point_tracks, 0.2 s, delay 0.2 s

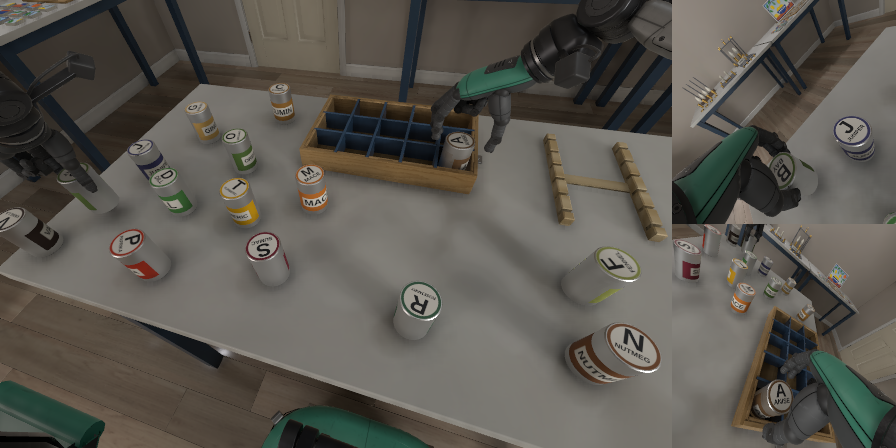R 221 -150 510, 4 60 80, -86 -39 33, 74, tips 15 2 124, 24 91 126, 6 92 125, -10 41 66, -21 39 59. L -436 -78 501, 4 60 80, 84 41 -36, 43, tips 15 -16 124, 24 -74 126, 6 -75 125, -10 -40 61, -21 -40 55. Base. Head 17 43. Camera 1243, -5 -61 -79
0: (488.7, 65.0, 0.414)
1: (490.7, 144.3, 0.495)
2: (436.2, 128.6, 0.526)
3: (0.015, 0.002, 0.124)
4: (0.024, 0.091, 0.126)
5: (0.006, 0.092, 0.125)
6: (-0.010, 0.041, 0.066)
7: (-0.021, 0.039, 0.059)
10: (13.4, 113.5, 0.405)
11: (88.0, 183.8, 0.489)
12: (68.3, 170.5, 0.512)
13: (0.015, -0.016, 0.124)
14: (0.024, -0.074, 0.126)
15: (0.006, -0.075, 0.125)
16: (-0.010, -0.040, 0.061)
17: (-0.021, -0.040, 0.055)
base: (0.000, 0.000, 0.000)
head: (0.298, 0.751)

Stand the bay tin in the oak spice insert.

0: (547.5, 73.8, 0.361)
1: (539.4, 163.6, 0.438)
2: (473.5, 147.3, 0.466)
5: (0.006, 0.091, 0.125)
7: (-0.021, 0.039, 0.060)
10: (30.1, 59.5, 0.358)
11: (103.2, 147.9, 0.442)
12: (93.0, 134.3, 0.465)
13: (0.016, -0.031, 0.122)
14: (0.023, -0.066, 0.124)
15: (0.006, -0.066, 0.123)
16: (-0.010, -0.041, 0.058)
17: (-0.021, -0.040, 0.053)
head: (0.296, 0.748)
